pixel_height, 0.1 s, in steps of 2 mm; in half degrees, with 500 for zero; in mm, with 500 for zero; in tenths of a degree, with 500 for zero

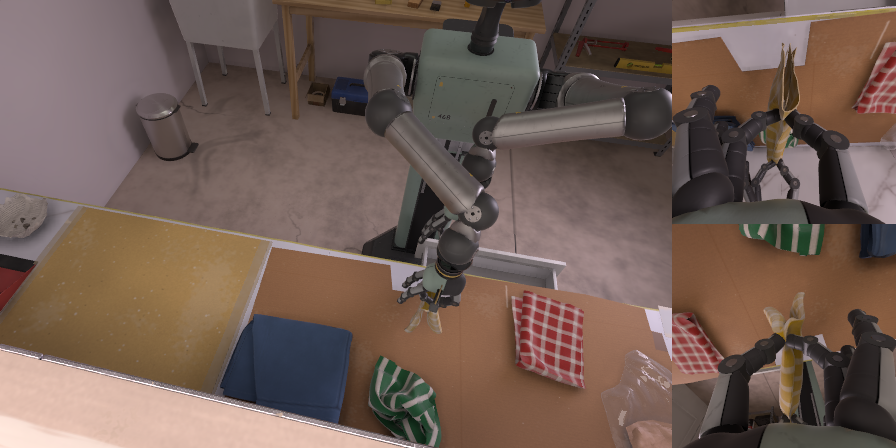R 243 915 465, -1 100 -3, -93 0 36, 0, tips 0 -8 143, 23 77 145, 0 9 142, -23 78 145. L 313 913 637, -10 95 -28, 93 0 -35, 1, tips 0 9 144, 23 -77 145, 0 -9 146, -23 -77 145. Base. Camera 1979, 0 79 61, 100 -1 0

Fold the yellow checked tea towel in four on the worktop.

R432298532501508499500t500520489i500501500m500476488r500500499 L454241533500507500499t500489495i500501500m500515493r500501500 B500500500
